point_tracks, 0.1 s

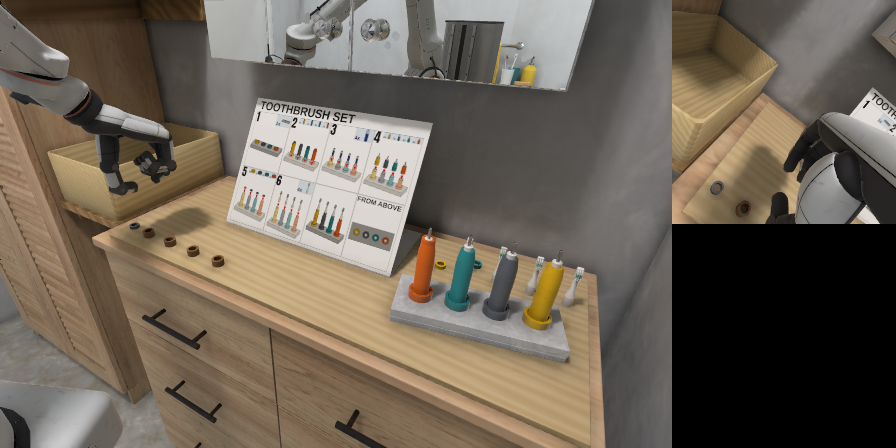R -399 -76 797, 2 86 51, 50 -45 74, 18, tips 24 38 154, 24 94 157, 9 62 105, -14 57 94, -30 56 84. Camera 455, 2 -87 -49
0: (129.3, 131.1, 0.736)
1: (138.2, 190.5, 0.783)
2: (154.0, 183.6, 0.811)
3: (0.024, 0.038, 0.154)
4: (0.024, 0.094, 0.157)
5: (0.009, 0.062, 0.105)
6: (-0.014, 0.057, 0.094)
7: (-0.030, 0.056, 0.084)

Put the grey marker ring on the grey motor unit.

0: (117.9, 144.0, 0.765)
1: (127.2, 200.3, 0.813)
2: (142.5, 193.2, 0.841)
6: (-0.015, 0.058, 0.093)
